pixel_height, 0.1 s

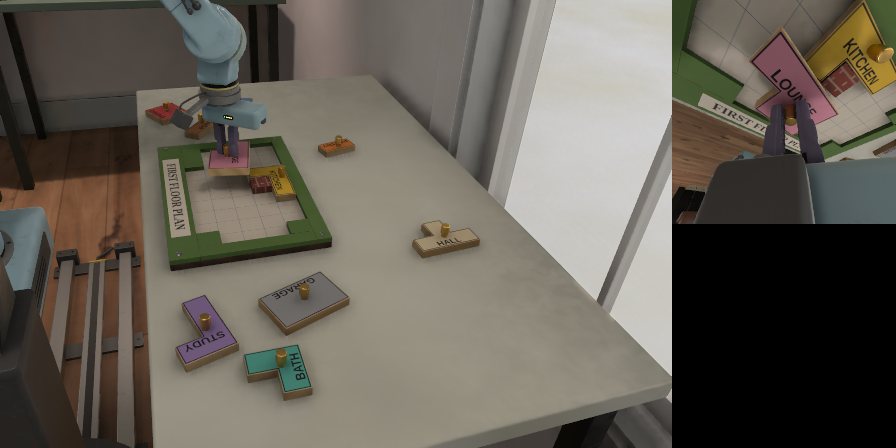R -178 460 900, 1 100 0, 94 -1 -34, 12. Base. Camera 537, 2 57 82, 100 -4 0

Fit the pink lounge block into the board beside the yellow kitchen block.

R221155065500485500488 B500500500
